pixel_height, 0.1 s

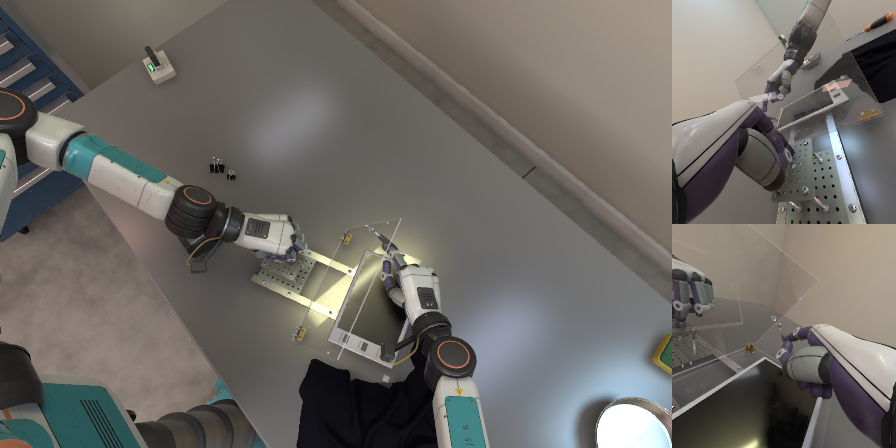R 36 830 207, -44 82 37, 14 -35 93, 0, tips 33 78 94, 30 110 115, 5 29 74, -8 26 68, -19 29 65. L -146 816 245, 32 94 -12, -94 33 9, 0, tips 21 -44 80, 19 -40 115, 6 -36 87, -9 -31 78, -20 -32 71. Camera 886, -7 93 36, 100 8 0

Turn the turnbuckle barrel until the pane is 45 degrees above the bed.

R393266056500499500500t501500500i500499500m500500500r500500500l501500500 L294259061500499501500t500499500i498496502m501500500r500500500l500500501
